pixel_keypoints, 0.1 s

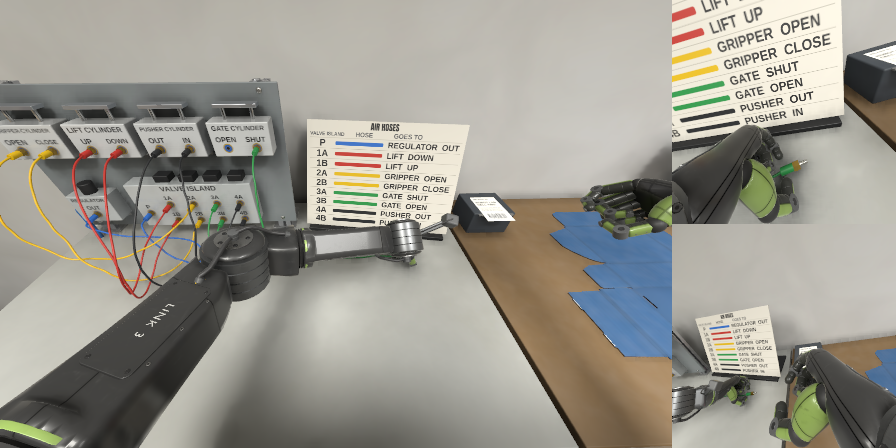R 428 -9 403, -77 39 51, 17 -65 75, 15, tips 17 25 106, 17 68 107, 6 43 74, -10 40 66, -21 39 59. L 197 84 656, 38 66 65, 17 64 -75, 15, tips 17 -26 106, 17 -68 108, 6 -43 74, -10 -40 66, -21 -39 59. Base. Camera 1342, 0 -76 -65

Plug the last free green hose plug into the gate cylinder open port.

R854441500757501495742480505t500501500i500500500m500500500r500500500l500500500 L561503506t500500500i500500500m500500500r500500500l500500500 B500500500
